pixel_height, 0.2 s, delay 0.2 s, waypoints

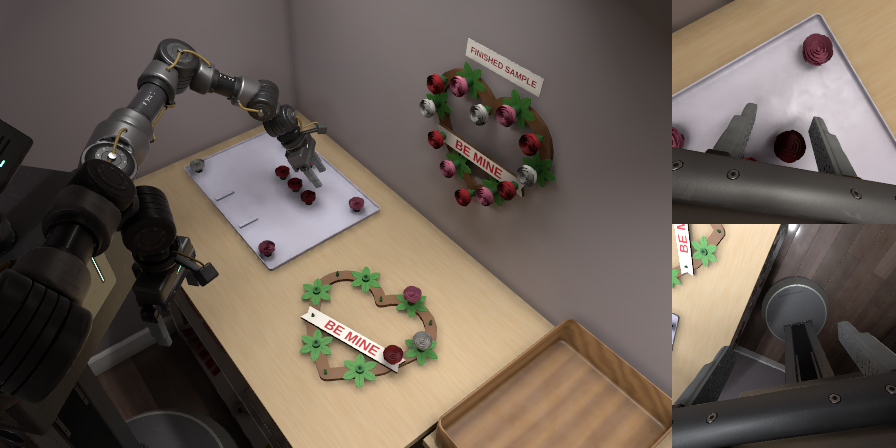R -272 771 548, 0 100 0, -22 0 -98, 110. L -69 1095 1234, 46 88 -6, -13 0 -99, 57. Base. Camera 1190, -1 72 69, 100 2 0

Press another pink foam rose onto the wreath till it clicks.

R178307418 L308154092500494497500 B500500500
